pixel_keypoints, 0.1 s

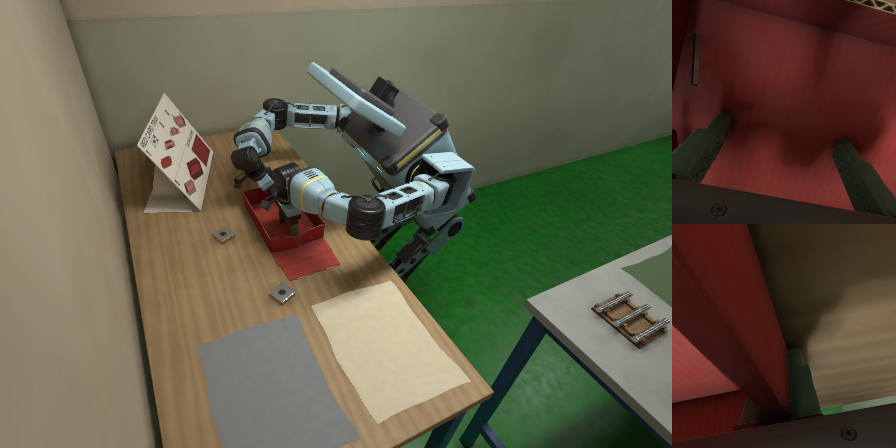R -222 -109 1486, 39 53 75, -47 -58 66, 9. L -163 14 1349, -7 77 63, -47 -58 67, 91. Base. Camera 1688, 6 -77 -63

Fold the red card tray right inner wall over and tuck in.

R422428502442457504440453499 L451467505445494507459525503 B500500500
